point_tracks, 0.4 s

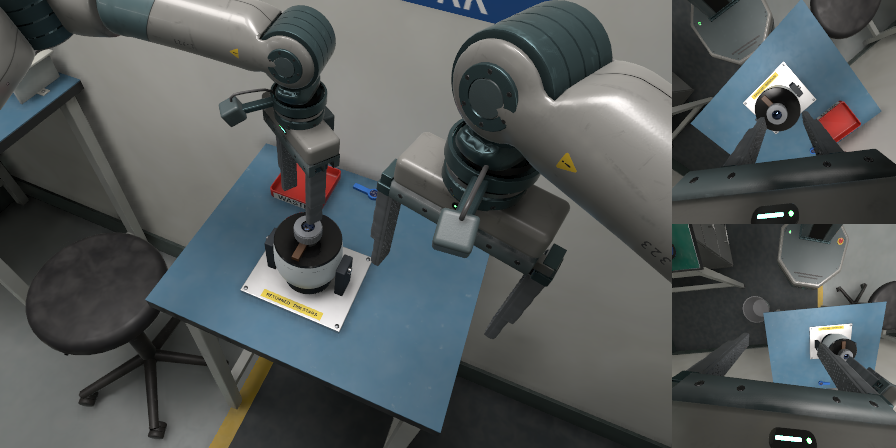R 106 65 484, -4 60 80, -80 -50 34, 128. L -54 -40 717, -4 60 80, -53 -69 49, 68. Base. Camera 766, 4 -60 -80
0: (465.6, 214.9, 0.389)
1: (499.6, 325.3, 0.459)
2: (377.0, 248.6, 0.509)
10: (298.9, 140.0, 0.621)
11: (287.0, 179.2, 0.739)
12: (314.5, 216.5, 0.695)
base: (0.000, 0.000, 0.000)

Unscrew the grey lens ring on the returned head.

0: (464.8, 214.6, 0.389)
1: (499.1, 325.0, 0.459)
2: (376.6, 248.4, 0.509)
10: (307.9, 165.2, 0.641)
11: (296.5, 199.0, 0.759)
12: (320.5, 237.8, 0.714)
